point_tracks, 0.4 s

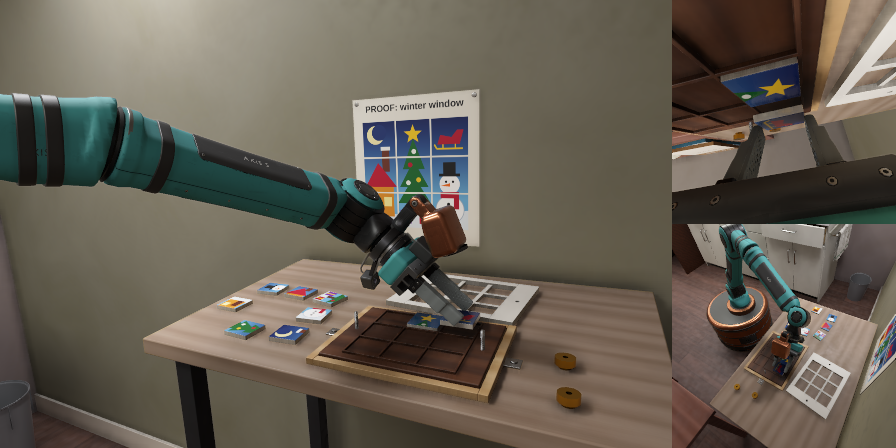R 183 126 719, 71 66 -24, 48 -21 85, 47. Camera 326, -6 -98 -20
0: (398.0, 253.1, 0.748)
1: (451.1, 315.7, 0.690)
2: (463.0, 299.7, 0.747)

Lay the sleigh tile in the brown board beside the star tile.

0: (397.9, 256.5, 0.749)
1: (451.5, 318.5, 0.694)
2: (462.3, 303.8, 0.746)
